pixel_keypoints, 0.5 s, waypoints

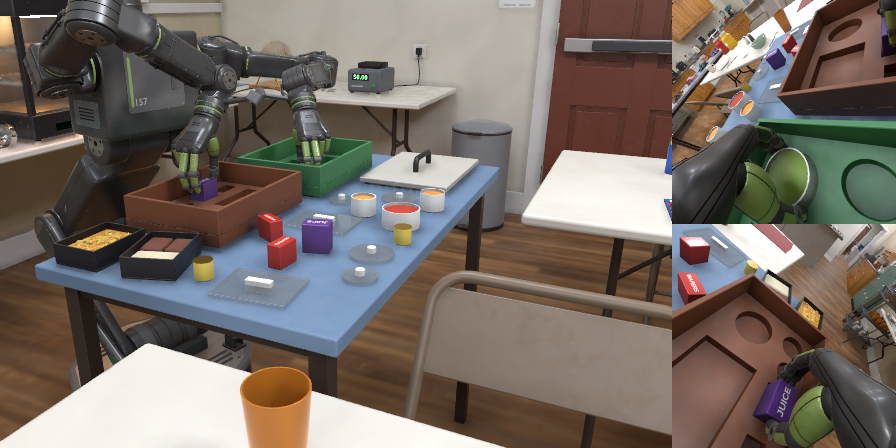R -279 -87 1296, 2 92 38, -43 35 -83, 47, tips 15 15 124, 24 77 125, 6 77 125, -10 43 56, -22 42 51. L -70 -130 1458, 1 94 34, -32 -32 89, 70, tips 15 -4 125, 24 -89 125, 6 -89 125, -10 -42 56, -22 -41 51. Base. Camera 417, -1 -94 -34

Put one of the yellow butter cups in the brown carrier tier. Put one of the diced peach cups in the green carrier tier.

R360331481377409486355424478t500496500i500506500m500506500r500497508l501498506 L468323493464393497476406489t500506500i500494500m500494500r500501507l501502506 B500500500
